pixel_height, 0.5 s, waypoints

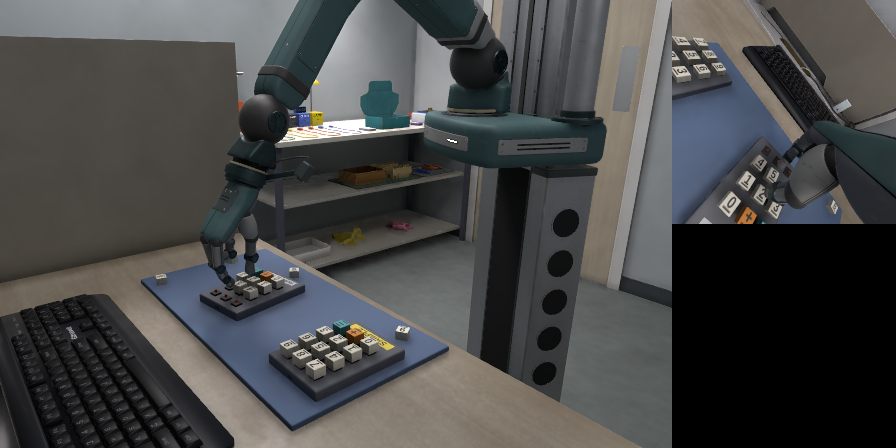R -151 306 716, 10 97 21, -66 22 -71, 13, tips 15 26 125, 16 64 126, 6 44 68. Camera 365, 0 30 95, 100 0 0

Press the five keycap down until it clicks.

R233274059494500507497t500503499i500499500m500500503
